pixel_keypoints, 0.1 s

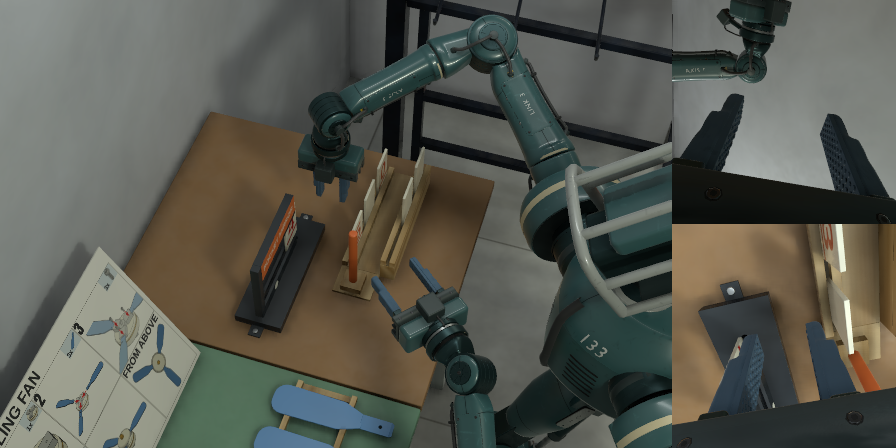R -8 -60 2074, 1 60 80, 95 25 -20, 34. L 96 82 1774, -50 -68 53, -87 41 -29, 60. Base. Camera 2571, -1 -60 -80

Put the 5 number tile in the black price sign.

R519395494505453495533463495 L601658500538592500581560500 B500500500
